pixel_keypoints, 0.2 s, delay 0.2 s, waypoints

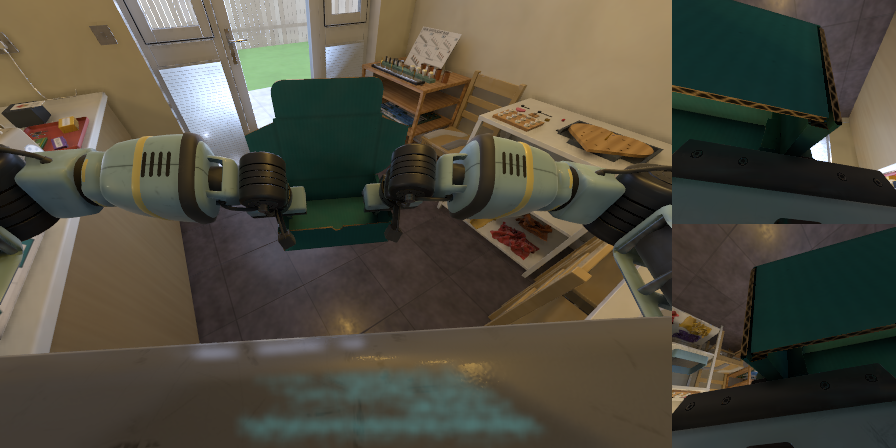R 108 -36 557, -6 21 98, -99 8 -8, 9. L -122 -24 545, -6 19 98, -99 8 -7, 9. Base. Head -3 49. Camera 525, 0 -66 -75

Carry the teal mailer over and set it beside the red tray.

R558454500547477500538478501 L438462501443484501452483500 B608492600
